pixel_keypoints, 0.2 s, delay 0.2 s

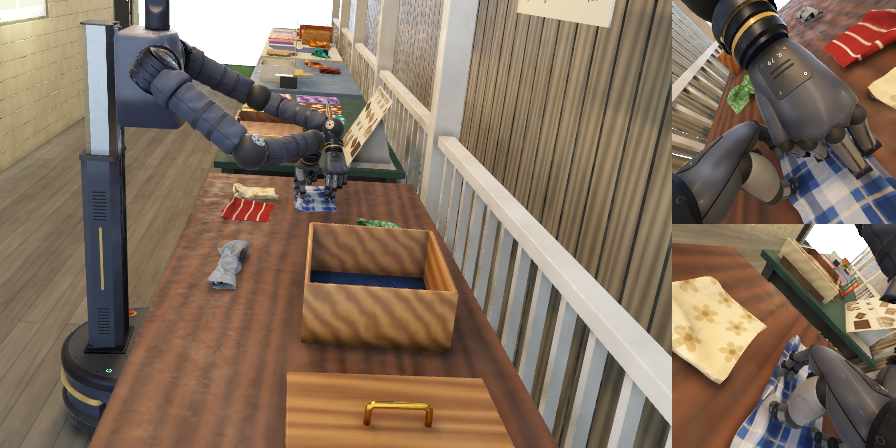R -114 -101 2274, -5 95 32, -18 -33 93, 37, tips 15 21 124, 24 73 125, 6 73 125, -10 40 67, -21 39 60. L -25 -101 2290, -10 94 33, -17 -34 92, 37, tips 15 -21 124, 24 -73 126, 7 -73 125, -10 -40 66, -21 -39 60. Base. Camera 686, 8 -94 -33

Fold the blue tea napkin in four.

R466400500466457498463449502t500500500i500500500m500500500r499500500l500500499 L495401500490449502493459498t500500500i500500500m500500500r500500500l500500499 B500500500
